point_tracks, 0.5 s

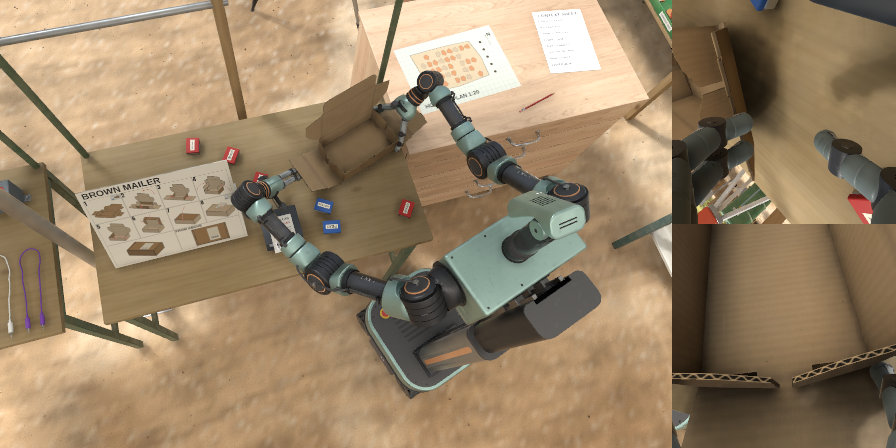R 166 -330 1788, -60 56 57, -51 -82 27, 126, tips 0 -88 138, 12 84 141, -12 75 146. L -155 -139 1668, 44 -25 86, -72 48 50, 46, tips 0 32 145, 12 -31 147, -12 -31 146. Base. Camera 1601, 6 -32 -95
0: (405.6, 105.1, 1.720)
1: (393.7, 145.1, 1.768)
2: (371.3, 113.1, 1.808)
3: (0.000, -0.088, 0.138)
4: (0.012, 0.084, 0.141)
5: (-0.012, 0.075, 0.146)
10: (267.4, 187.5, 1.565)
11: (280.9, 185.6, 1.685)
12: (294.4, 175.0, 1.652)
13: (0.000, 0.032, 0.145)
14: (0.012, -0.031, 0.147)
15: (-0.012, -0.031, 0.146)
base: (0.000, 0.000, 0.000)

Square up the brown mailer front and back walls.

0: (405.2, 105.6, 1.723)
1: (393.6, 145.6, 1.770)
2: (371.2, 114.0, 1.811)
3: (0.000, -0.086, 0.139)
4: (0.012, 0.078, 0.145)
5: (-0.012, 0.077, 0.145)
10: (265.9, 188.8, 1.562)
11: (278.5, 187.5, 1.683)
12: (292.3, 176.8, 1.652)
15: (-0.012, -0.032, 0.146)
